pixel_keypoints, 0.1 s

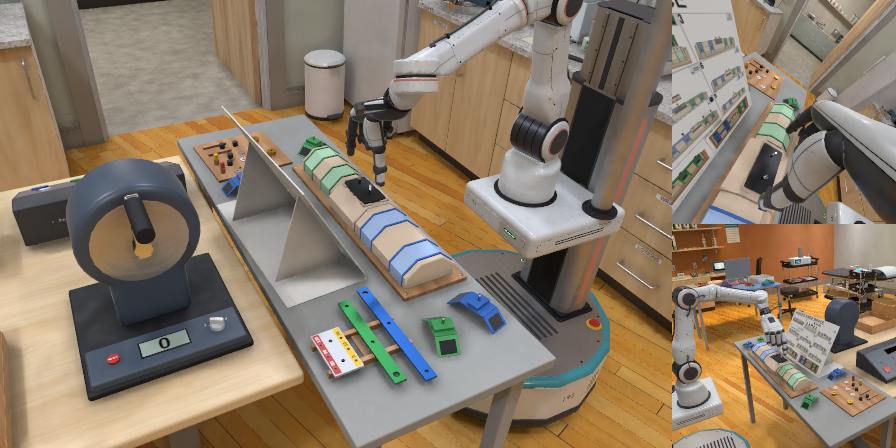R 69 -144 1354, -4 81 58, -43 -54 73, 87, tips 22 -6 177, 22 141 178, 9 62 106, -14 57 94, -30 55 84. Base. Camera 825, 2 -81 -59

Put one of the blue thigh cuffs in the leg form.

R520327501527410506507385496t500511500i500489500m500500500l501500500 B500500500
